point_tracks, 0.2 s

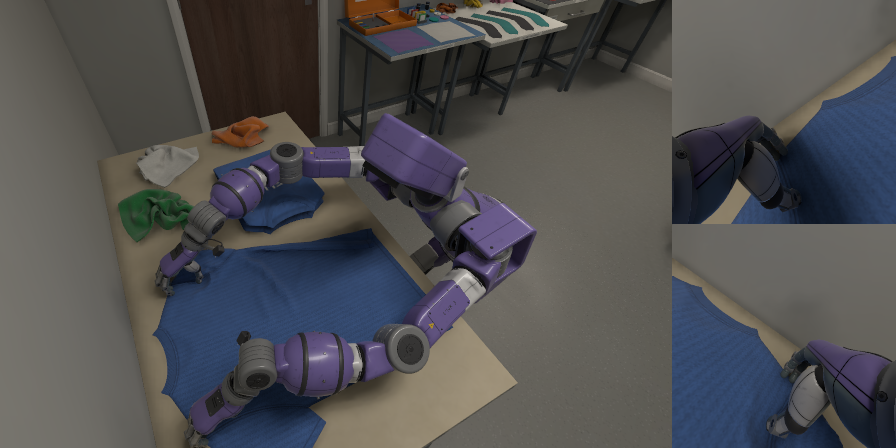R -409 165 1042, -4 70 72, -88 32 -36, 58, tips 15 11 124, 21 83 125, 4 84 125, -12 84 122. L -250 415 812, -4 70 72, 88 -32 36, 53, tips 15 -13 124, 21 -81 125, 4 -81 125, -12 -82 122. Base. Camera 1697, 2 -69 -73
0: (171.9, 256.0, 0.956)
1: (198.0, 278.8, 1.056)
2: (168.8, 289.7, 1.028)
3: (0.015, 0.011, 0.124)
4: (0.021, 0.083, 0.125)
5: (0.004, 0.084, 0.125)
6: (-0.012, 0.084, 0.122)
10: (205.2, 398.6, 0.726)
11: (233.3, 411.2, 0.825)
12: (199.2, 428.6, 0.799)
13: (0.015, -0.013, 0.124)
14: (0.021, -0.081, 0.125)
15: (0.004, -0.081, 0.125)
16: (-0.012, -0.082, 0.122)
base: (0.000, 0.000, 0.000)

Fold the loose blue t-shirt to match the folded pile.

0: (172.3, 256.7, 0.958)
1: (198.3, 279.3, 1.058)
2: (169.0, 290.3, 1.030)
5: (0.004, 0.083, 0.125)
10: (205.5, 399.4, 0.728)
11: (233.6, 411.8, 0.827)
12: (199.4, 429.3, 0.800)
14: (0.021, -0.080, 0.125)
16: (-0.012, -0.081, 0.122)
